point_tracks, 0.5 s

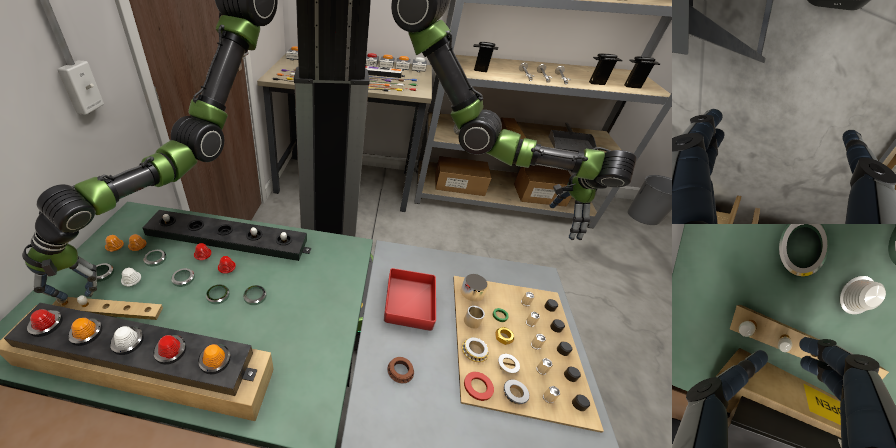R -610 157 862, -2 76 65, 90 -26 34, 35, tips 0 -26 145, 12 25 147, -12 25 147. L 705 -16 1136, -3 76 65, -1 -65 76, 126, tips 0 75 145, 12 -74 147, -12 -74 147. Camera 761, 3 -76 -65
0: (49.5, 254.2, 0.784)
1: (60.6, 294.2, 0.852)
2: (87.3, 286.6, 0.871)
3: (0.000, -0.026, 0.145)
4: (0.012, 0.025, 0.147)
5: (-0.012, 0.025, 0.147)
10: (581.6, 185.8, 1.059)
11: (552.8, 203.6, 1.192)
12: (575.5, 233.9, 1.081)
13: (0.000, 0.075, 0.145)
14: (0.012, -0.074, 0.147)
15: (-0.012, -0.074, 0.147)

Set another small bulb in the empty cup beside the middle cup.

0: (52.1, 257.0, 0.791)
1: (64.8, 296.0, 0.861)
2: (86.9, 289.7, 0.876)
3: (0.000, -0.021, 0.145)
4: (0.012, 0.020, 0.147)
5: (-0.012, 0.020, 0.147)
10: (581.7, 186.0, 1.059)
11: (552.8, 203.7, 1.192)
12: (575.6, 234.0, 1.081)
